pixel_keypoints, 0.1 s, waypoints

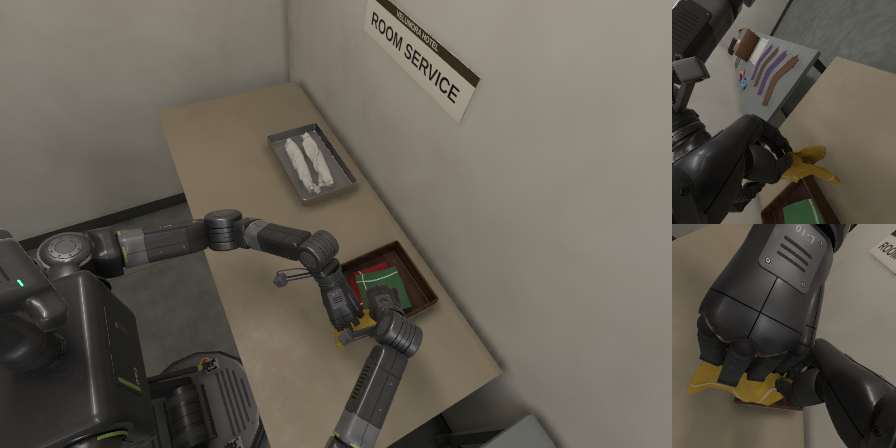R 101 224 877, 7 50 86, -17 -85 50, 0, tips 17 44 122, 22 58 126, 3 58 125, -13 53 122, -28 55 109. L 12 237 856, 14 46 88, -35 -80 48, 0, tips 16 -44 122, 21 -57 125, 5 -57 124, -13 -53 121, -27 -55 109. Base. Camera 1875, 8 -56 -82

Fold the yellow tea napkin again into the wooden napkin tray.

R545611494544639495542627495t502525487i498482493m501493496r500501500l500501500 L504624495508638495510649495t503477488i498516493m500507497r500500500l500500500 B501500500
